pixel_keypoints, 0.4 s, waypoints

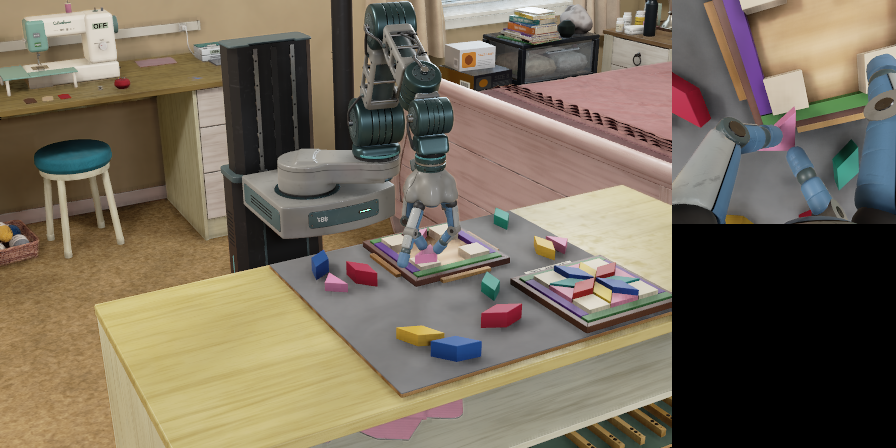R 187 39 1809, 3 92 38, 84 18 -51, 14, tips 0 -16 157, 108 0 150, 0 17 158, -111 0 148. Base. Camera 825, -3 -92 -38

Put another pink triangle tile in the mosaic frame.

R579429530574511524583511534t500504498i502500499m500494497r502500500 B500500500
